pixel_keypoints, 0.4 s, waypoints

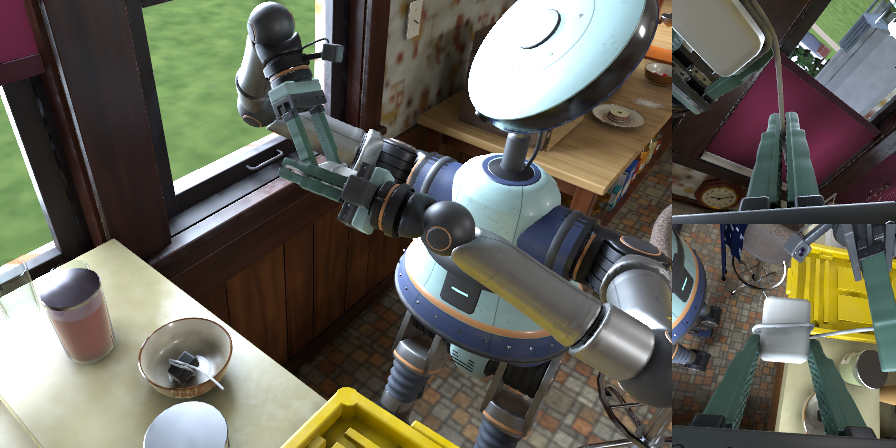R -15 -79 845, 35 93 6, -56 26 -79, 44. L -62 -74 768, -87 -35 36, -40 91 -8, 3. Camera 792, 3 -79 -61

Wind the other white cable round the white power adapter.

R456305502494412497474423506 L554413531473380518483368541
